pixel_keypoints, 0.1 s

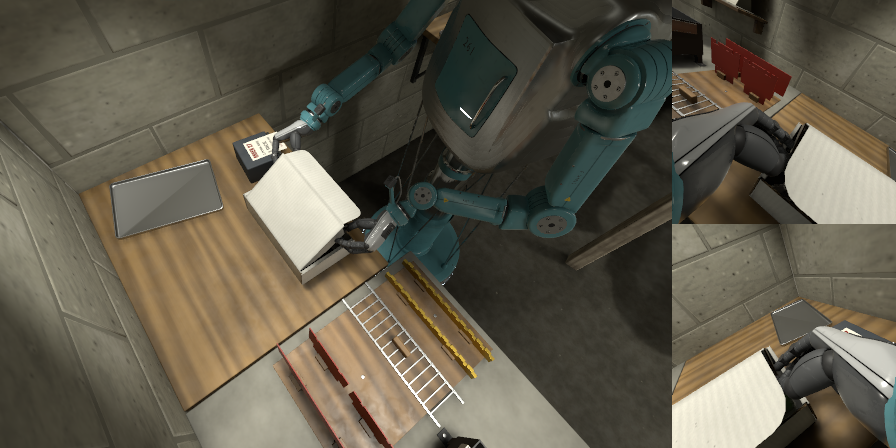R -144 -161 969, -7 100 4, -99 -8 15, 9, tips 18 35 125, 22 63 127, 4 54 124. L 16 32 876, -88 5 47, 14 -93 35, 8, tips 19 -32 125, 22 -60 127, 4 -51 125. Base. Camera 899, 6 -48 -87

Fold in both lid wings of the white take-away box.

R452357512454420510448420509t499521492i499480493m501495498 L548517517505511513504521517t499478492i498519493m501507496 B500500500
